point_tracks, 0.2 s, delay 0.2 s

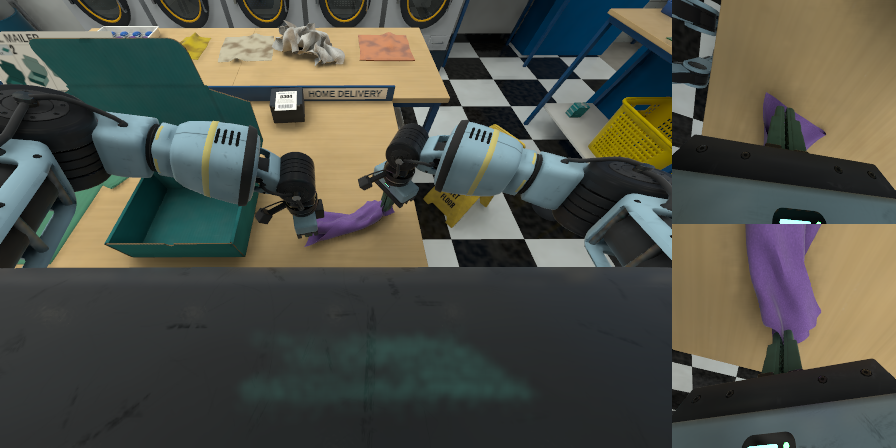R 142 -52 636, -1 49 87, -55 -73 41, 3. L -74 19 592, -1 49 87, -21 -85 48, 2. Base. Head 0 60. Camera 560, 0 -50 -87
0: (395.4, 176.0, 0.531)
1: (387.6, 207.4, 0.631)
2: (382.5, 201.8, 0.640)
10: (301.4, 204.4, 0.488)
11: (306.4, 226.5, 0.597)
12: (307.6, 233.6, 0.587)
base: (0.000, 0.000, 0.000)
head: (-0.001, 1.049)

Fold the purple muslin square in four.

10: (298.4, 190.1, 0.470)
11: (304.4, 215.9, 0.580)
12: (305.1, 222.5, 0.570)
